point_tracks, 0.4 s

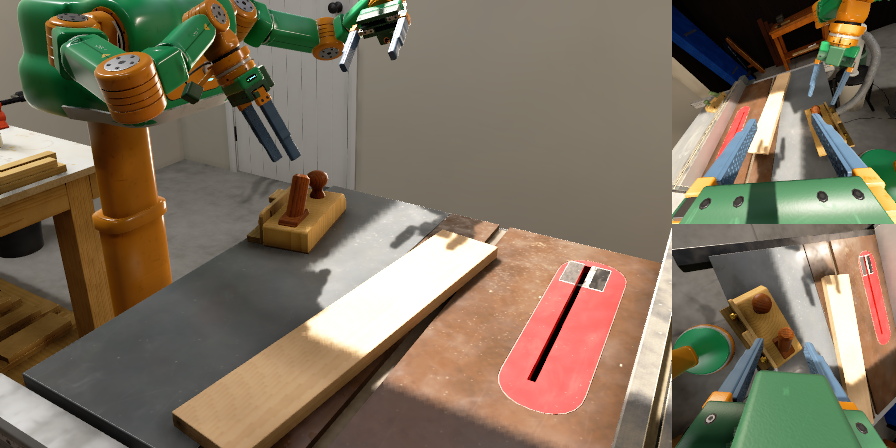R -85 -115 983, 48 82 32, 49 6 -87, 60. L 56 -282 1037, -24 76 -60, -88 10 47, 80. Camera 465, 0 -90 -43
0: (243.1, 85.4, 0.944)
1: (272.2, 152.9, 1.018)
2: (292.9, 150.7, 0.948)
10: (381.5, 17.4, 1.109)
11: (341.8, 63.5, 1.061)
12: (394.9, 50.3, 1.013)

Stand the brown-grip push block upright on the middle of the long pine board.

0: (247.4, 97.0, 0.948)
1: (276.0, 163.4, 1.022)
2: (296.9, 162.0, 0.952)
10: (381.5, 17.4, 1.109)
11: (341.9, 63.6, 1.061)
12: (395.0, 50.2, 1.013)
